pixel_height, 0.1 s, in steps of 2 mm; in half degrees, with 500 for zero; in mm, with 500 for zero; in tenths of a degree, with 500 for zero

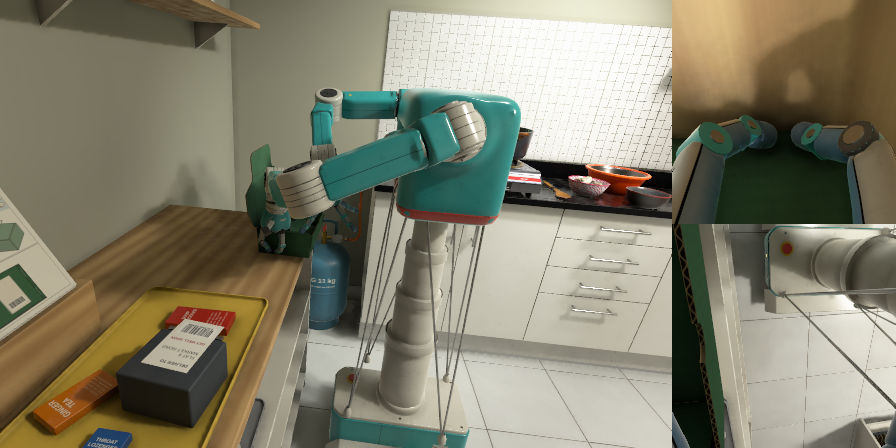R 17 430 1048, 17 99 0, 63 -11 -77, 126, tips 0 -105 99, 104 0 101, 0 103 101, -106 0 98. L -145 482 988, -6 99 14, -80 3 -59, 21, tips 0 16 123, 15 0 122, 0 -18 123, -18 0 123. Base. Camera 1303, 3 37 93, 100 -7 0

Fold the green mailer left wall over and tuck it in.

R332230429507500489500t500500499i501500498m500502497r510500511 L273247410t500501500i501500500m500501500r501500500 B500500500
